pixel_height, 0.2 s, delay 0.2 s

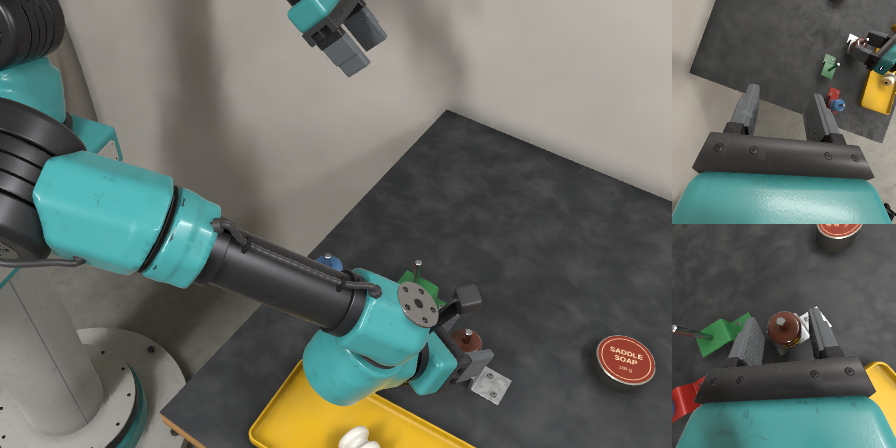R 167 708 458, 75 51 43, 50 -1 -87, 56. L 45 501 781, 66 71 -26, -38 0 -93, 56. Camera 773, 1 73 68, 100 -2 0

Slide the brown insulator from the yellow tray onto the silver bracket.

R448318125500500500524 L362049273
